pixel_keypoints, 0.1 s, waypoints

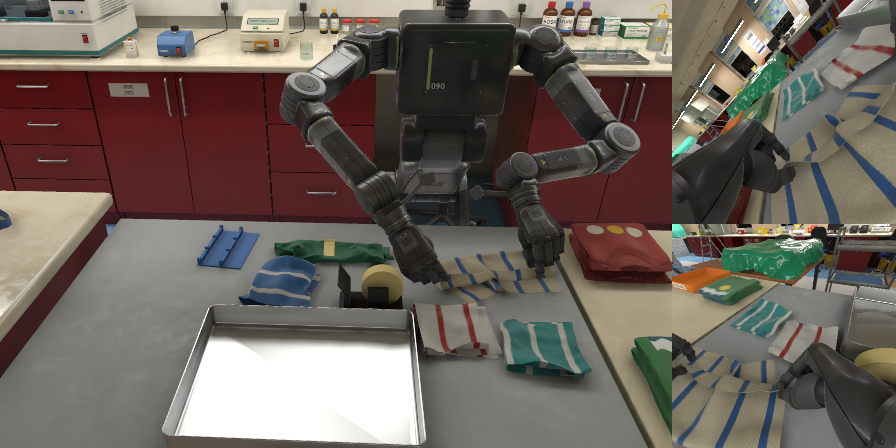R 221 108 1169, 58 62 54, 14 57 -81, 0, tips 9 42 124, 17 48 125, 6 45 63, -10 43 56, -22 42 51. L 423 100 1205, 13 96 26, -14 -24 96, 3, tips 15 -34 125, 15 -60 126, 6 -43 75, -10 -40 66, -22 -39 59. Base. Camera 1520, 0 -86 -51

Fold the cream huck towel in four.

R576525500t508520493i504482492m500500501r500500500l501499501 L696488499696565502702572497t500500499i500500499m500500500r500500500l501500500 B500501500
